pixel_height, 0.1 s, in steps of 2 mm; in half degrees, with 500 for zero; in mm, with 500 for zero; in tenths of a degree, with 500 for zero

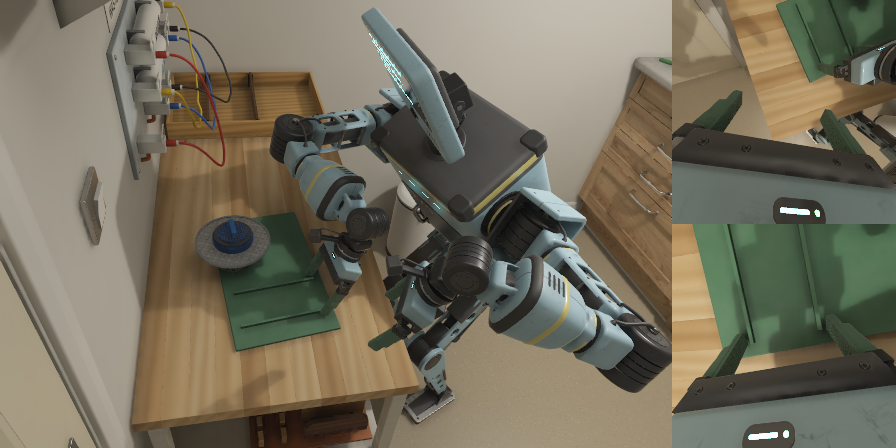R 35 876 758, -44 89 -14, -31 0 95, 110. L 150 719 565, -47 87 16, 32 0 95, 110. Base. Camera 1701, 6 66 75, 100 -9 0

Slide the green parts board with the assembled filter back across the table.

R319284420 B500500500
